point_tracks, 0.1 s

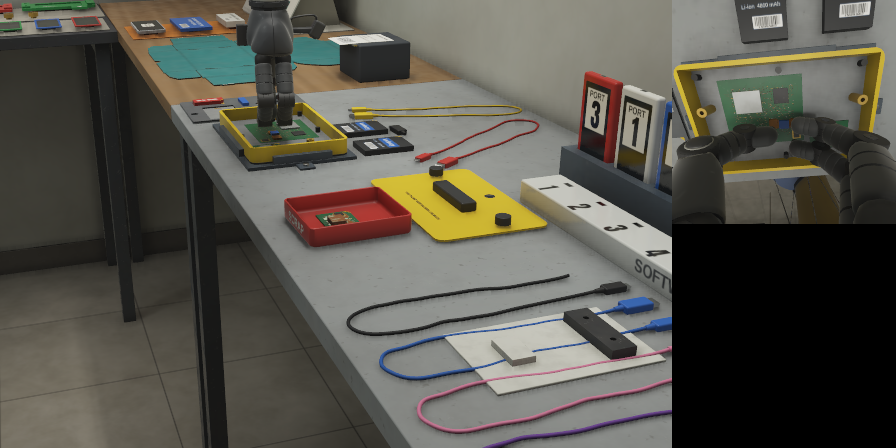R -100 -160 1445, 0 93 37, 18 36 -92, 14, tips 0 -19 159, 15 17 160, -15 17 160. Base. Camera 1278, -1 -93 -37
0: (268.9, 44.1, 1.401)
1: (269.6, 118.1, 1.461)
2: (272.1, 123.8, 1.430)
3: (0.000, -0.019, 0.159)
4: (0.015, 0.017, 0.160)
5: (-0.015, 0.017, 0.160)
base: (0.000, 0.000, 0.000)

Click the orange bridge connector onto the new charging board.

0: (268.0, 51.0, 1.406)
1: (268.9, 124.4, 1.466)
2: (270.8, 130.3, 1.434)
5: (-0.015, 0.018, 0.160)
